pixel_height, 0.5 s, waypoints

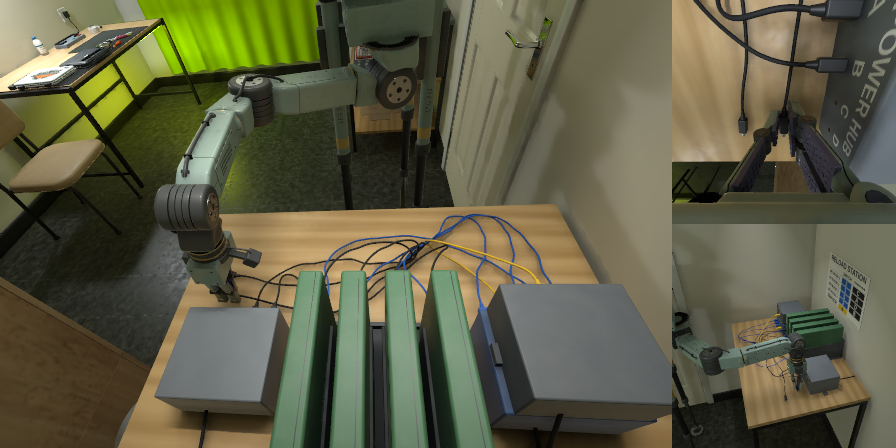R -280 547 330, -12 99 1, -8 0 -100, 11. Camera 592, -8 74 67, 99 11 0

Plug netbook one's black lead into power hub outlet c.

R232282056500439500489
